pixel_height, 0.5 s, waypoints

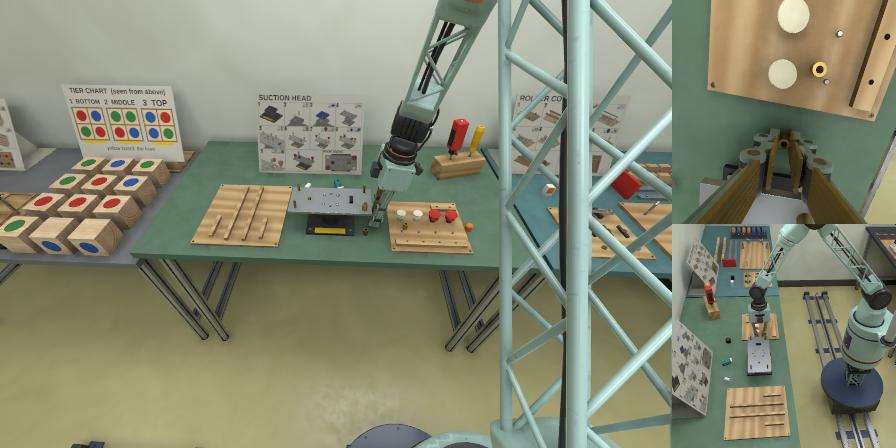R 128 651 654, -17 98 0, 1 0 -100, 15. Camera 673, 0 72 69, 100 0 0

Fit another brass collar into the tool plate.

R379209060500500500496
